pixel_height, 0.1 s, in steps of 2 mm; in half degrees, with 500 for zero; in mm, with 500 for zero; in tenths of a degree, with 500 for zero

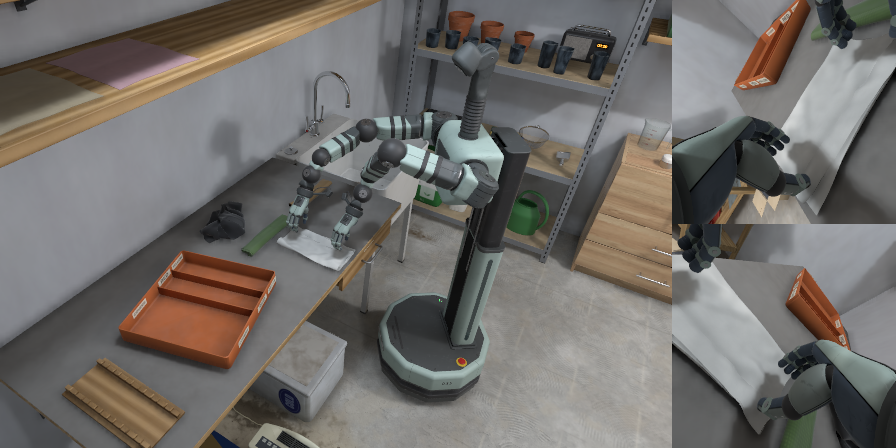R -104 1133 1413, -1 100 -1, -51 -1 -86, 47, tips 13 9 104, 18 69 106, 3 69 105, -10 70 102. L 53 1133 1322, 1 100 -1, 67 0 74, 47, tips 12 -9 104, 18 -69 105, 3 -69 105, -11 -70 102. Base. Camera 2039, 2 62 78, 100 -3 0

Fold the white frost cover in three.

R299224453500500500499t500500500i500500500m500501500 L340240453500500500501t500501500i500499500m500499500r500499500 B511515501
